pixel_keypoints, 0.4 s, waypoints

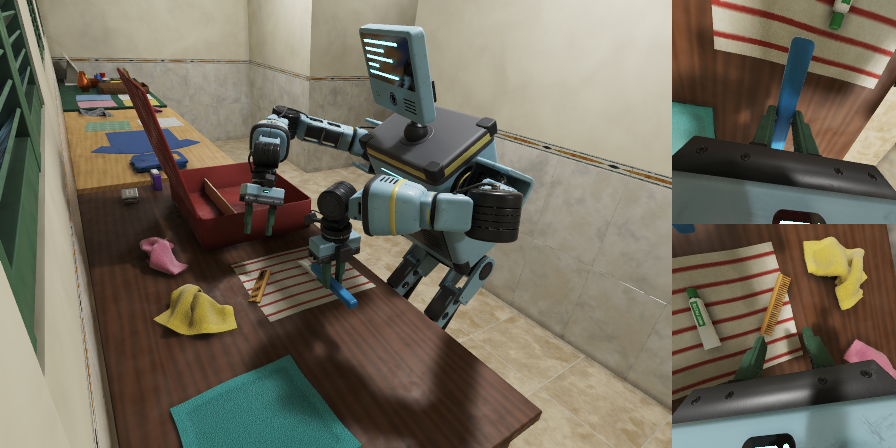R -213 17 1085, -11 99 -1, -83 -10 -55, 51. L -8 135 941, -6 89 46, 84 -20 50, 23. Base. Camera 654, 6 -89 -45

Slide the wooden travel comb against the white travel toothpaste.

R426476447436540474409538496 L499517500502579498489586502
